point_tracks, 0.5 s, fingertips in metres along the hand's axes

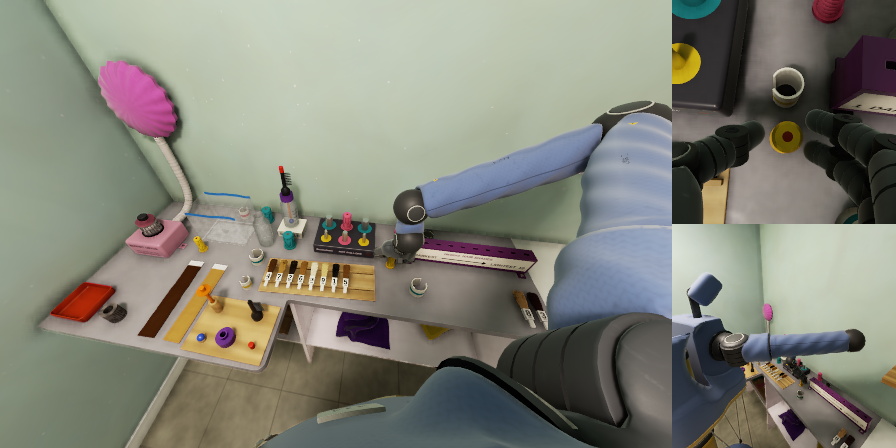R 215 121 858, 7 30 95, 99 6 -9, 36, tips 0 -29 176, 15 28 178, -15 30 178. Head -19 44. Camera 756, 0 -71 -70
0: (397.3, 248.5, 0.744)
1: (383.7, 254.0, 0.861)
2: (398.5, 255.1, 0.856)
3 thumb: (0.000, -0.029, 0.176)
4 index: (0.015, 0.028, 0.178)
5 middle: (-0.015, 0.030, 0.178)
head: (-0.333, 0.770)

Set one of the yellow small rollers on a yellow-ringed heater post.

0: (397.3, 249.7, 0.746)
1: (385.6, 255.1, 0.862)
2: (396.5, 256.0, 0.858)
3 thumb: (0.000, -0.021, 0.176)
4 index: (0.015, 0.021, 0.178)
5 middle: (-0.015, 0.022, 0.178)
